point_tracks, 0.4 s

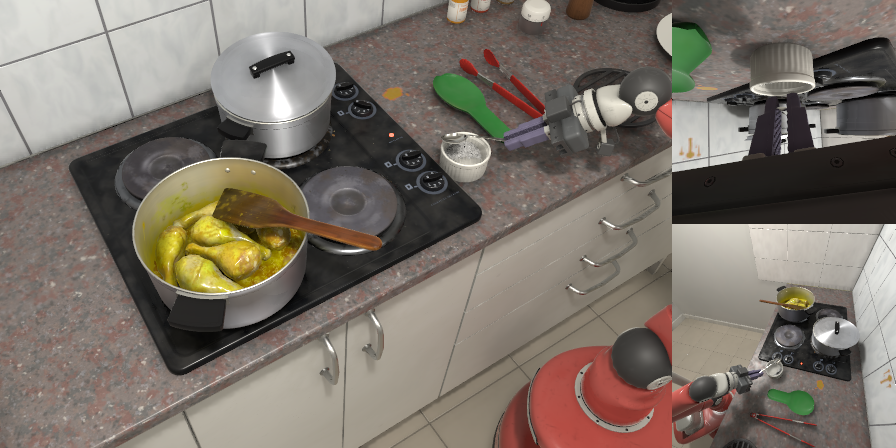R 311 -148 1150, -80 27 54, -6 86 -51, 8. Camera 1785, 0 -63 -78
0: (579.3, 114.2, 1.085)
1: (510.8, 132.6, 1.157)
2: (512.1, 145.1, 1.143)

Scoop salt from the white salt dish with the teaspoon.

0: (583.2, 127.7, 1.041)
1: (518.1, 139.2, 1.132)
2: (516.2, 148.9, 1.123)
